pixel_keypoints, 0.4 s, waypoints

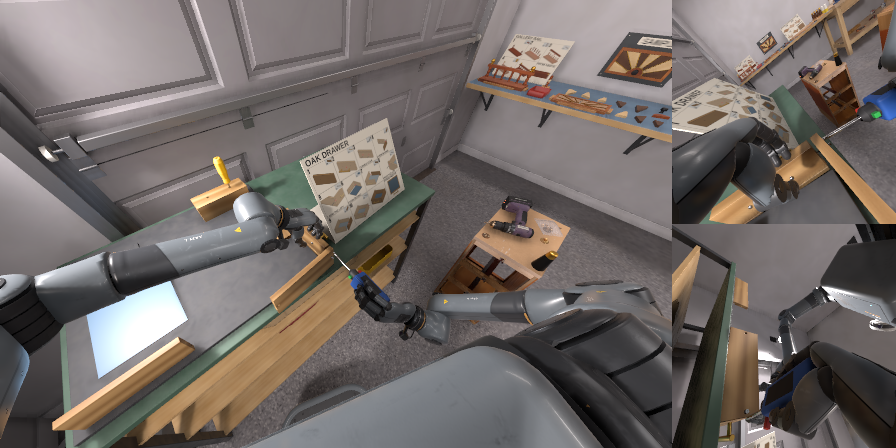R 80 183 626, -64 -62 45, -59 2 -81, 36, tips 15 20 123, 26 70 125, 6 75 125, -14 68 121. L -79 44 677, 8 63 78, -72 57 -38, 30, tips 17 -24 123, 26 -71 125, 6 -70 124, -15 -70 121. Base. Camera 634, 0 -66 -75

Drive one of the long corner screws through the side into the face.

R567659484536601475529608492t507545480i498473490m500483495r500498500 L466492537465540521479523529t500500500i500502500m500492506r500501500 B500500501
